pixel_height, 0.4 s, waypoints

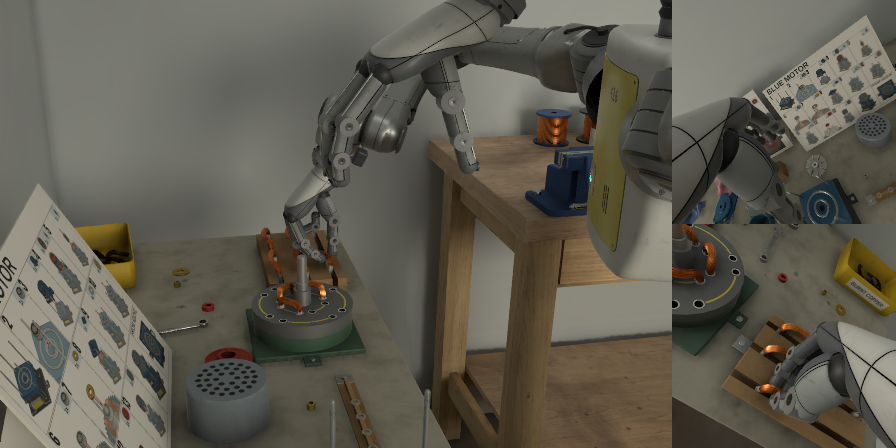R -19 516 1244, 32 95 6, -93 32 -17, 5, tips 17 39 135, 26 60 135, 7 59 136, -11 43 71. L 59 191 669, 0 100 0, 97 0 24, 104, tips 9 10 133, 25 -112 135, 6 -113 135, -11 -113 131. Base. Camera 566, 0 35 94, 100 0 0

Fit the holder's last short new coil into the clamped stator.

R323243063500500500495t501515495i498494498m499493496r500500495 L401161375 B500500500
